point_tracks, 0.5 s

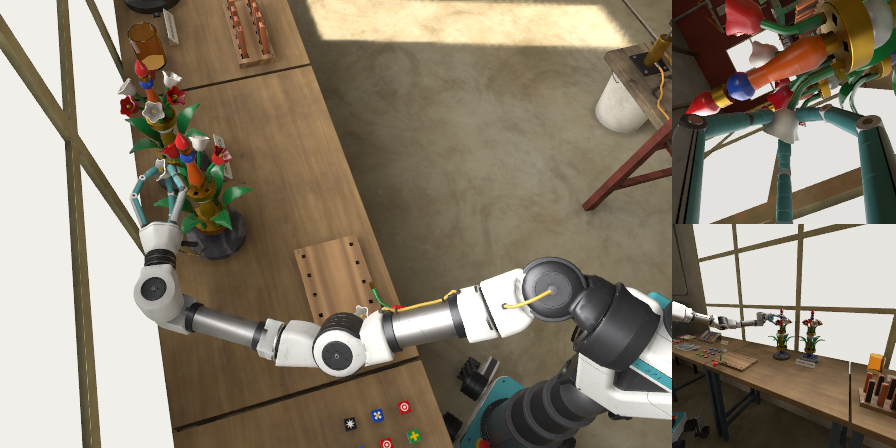R -372 -110 1162, -13 -85 51, -81 38 44, 26, tips 0 -19 198, 17 10 199, -16 10 199. Base. Camera 1289, 1 -49 -87
0: (161.3, 219.2, 1.101)
1: (170.6, 167.9, 1.153)
2: (156.4, 176.7, 1.172)
3: (0.000, -0.019, 0.198)
4: (0.017, 0.010, 0.199)
5: (-0.016, 0.010, 0.199)
base: (0.000, 0.000, 0.000)

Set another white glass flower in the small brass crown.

0: (162.7, 221.2, 1.108)
1: (169.2, 171.7, 1.163)
2: (159.7, 177.8, 1.177)
3: (0.001, -0.013, 0.197)
4: (0.008, 0.006, 0.196)
5: (-0.008, 0.006, 0.197)
